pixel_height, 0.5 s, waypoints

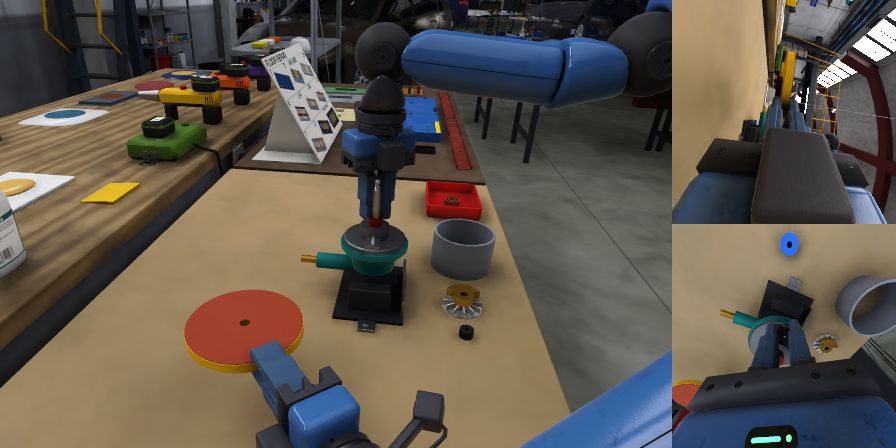R 63 294 641, 0 100 0, 91 0 41, 18. L -60 321 342, -51 0 86, 0 -100 0, 10. Base. Camera 416, 1 44 90, 100 -1 0

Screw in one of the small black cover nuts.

R375209122500525500482 L268363095500500500490 B500500500
